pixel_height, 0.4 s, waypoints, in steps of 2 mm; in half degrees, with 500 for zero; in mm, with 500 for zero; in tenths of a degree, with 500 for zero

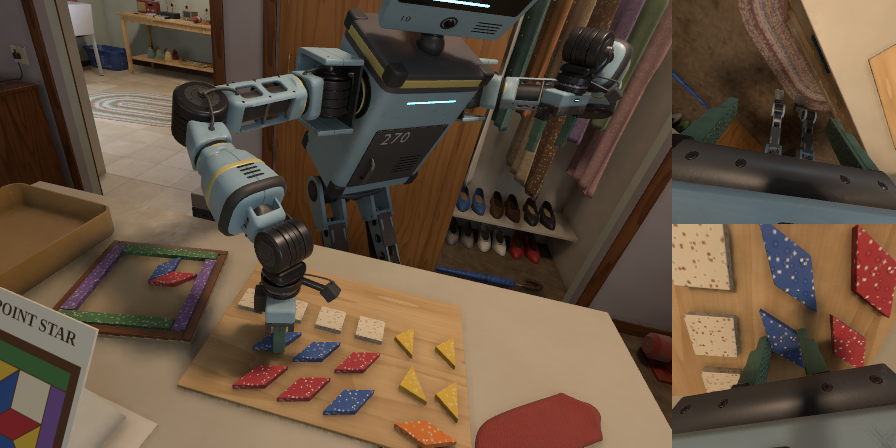R -44 555 481, 0 100 0, 8 0 -100, 35. L 526 250 848, 0 100 0, -85 0 -52, 110. Base. Camera 1362, 6 53 85, 99 -11 0

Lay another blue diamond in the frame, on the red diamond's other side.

R261317418500515500496 L546143556 B500500500
